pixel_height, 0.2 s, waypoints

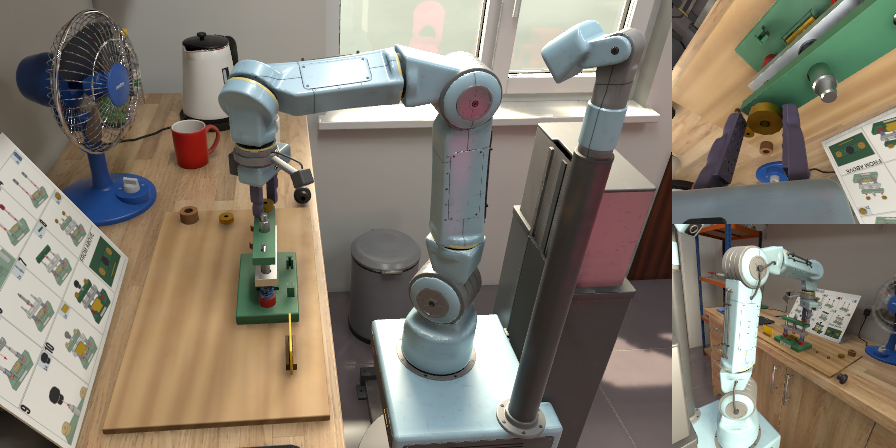R -118 510 832, 0 100 0, -39 0 -92, 37. Base. Camera 664, 1 54 84, 100 -1 0

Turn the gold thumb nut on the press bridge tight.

R263207154500453500500 B500500500
